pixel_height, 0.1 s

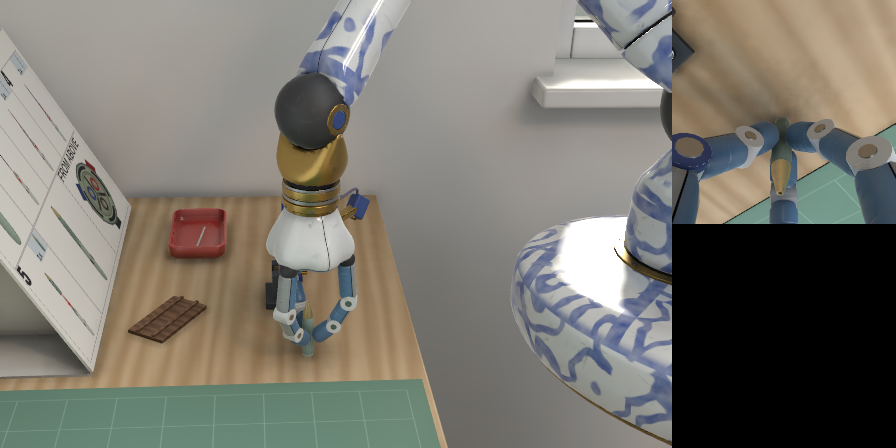R -17 582 945, 0 100 0, 43 1 -90, 7, tips 0 -13 146, 9 5 146, -11 6 146. Camera 616, 1 43 90, 100 -2 0

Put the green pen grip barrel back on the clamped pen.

R309310057500494500493t500508496i490495494m509495494
